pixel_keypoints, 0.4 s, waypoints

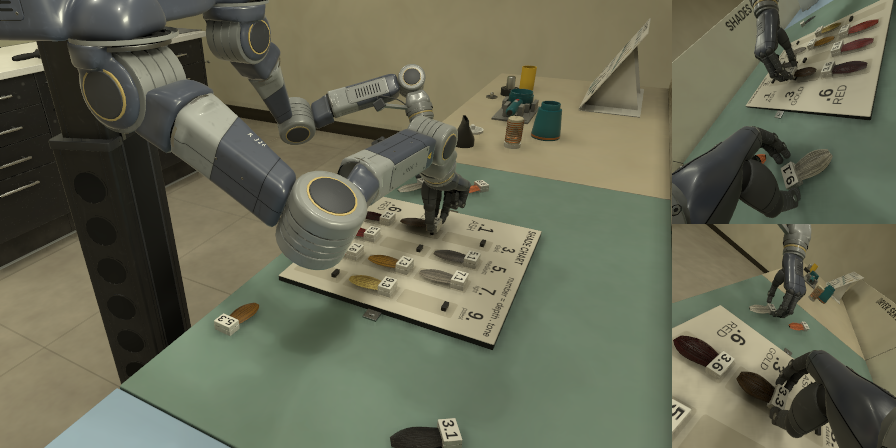R 196 -7 1017, 1 87 50, 49 -43 75, 27, tips 15 25 124, 24 67 125, 6 67 125, -10 43 55, -22 42 51. L 216 -111 1244, 1 88 47, -39 -43 81, 42, tips 15 -18 124, 24 -75 126, 6 -75 126, -10 -41 66, -22 -39 59. Base. Camera 524, -2 -88 -48

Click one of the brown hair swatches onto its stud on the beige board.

R603418505592510502601492508t500495500i500505500m500505500r500500500l500500500 L591362502583429497592438507t500494500i500508500m500510500l501500500
